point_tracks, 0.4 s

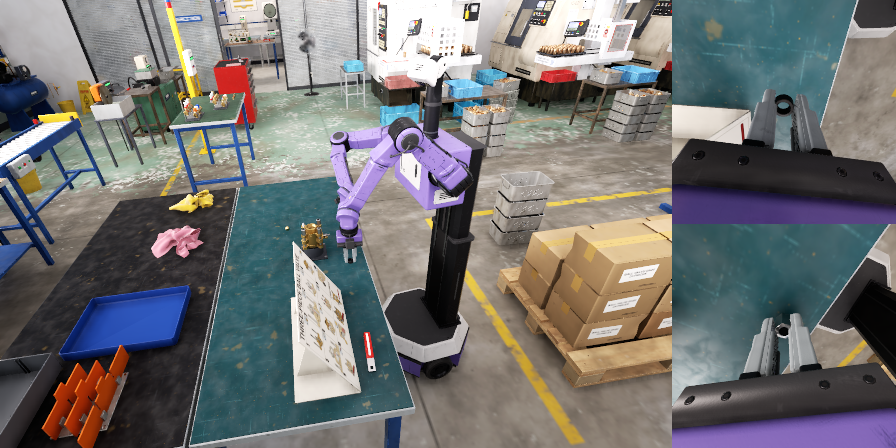R 64 38 1654, 6 83 55, 71 -43 56, 16. L 56 133 1384, 6 83 55, 100 -7 0, 21. Base. Camera 982, -6 -83 -55
0: (347.8, 209.2, 1.588)
1: (346.1, 232.8, 1.644)
2: (351.4, 229.4, 1.665)
10: (348.2, 232.0, 1.318)
11: (354.5, 256.7, 1.384)
12: (344.1, 257.4, 1.384)
base: (0.000, 0.000, 0.000)

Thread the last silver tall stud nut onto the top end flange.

0: (342.3, 197.2, 1.543)
1: (342.2, 221.2, 1.603)
2: (344.6, 219.1, 1.617)
10: (348.2, 232.0, 1.318)
11: (353.3, 256.8, 1.384)
12: (345.4, 257.3, 1.384)
